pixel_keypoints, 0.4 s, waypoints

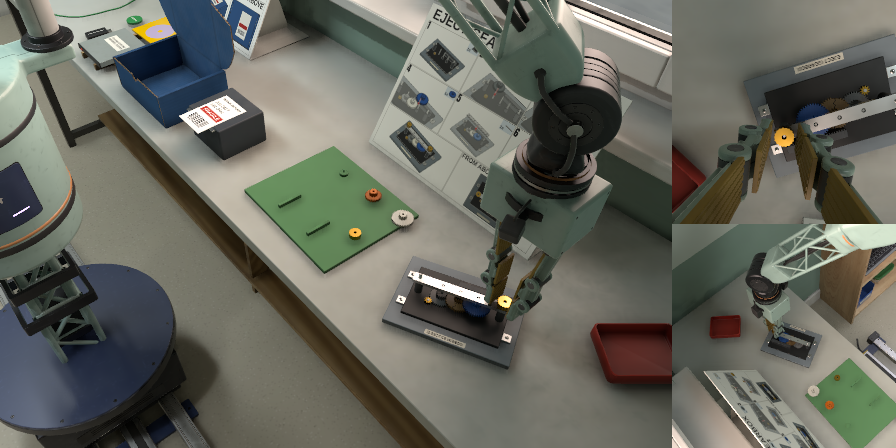R 253 106 838, 1 69 72, -64 -55 53, 28. Camera 757, 0 -69 -72

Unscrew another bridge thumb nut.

R688524500673626495665586504
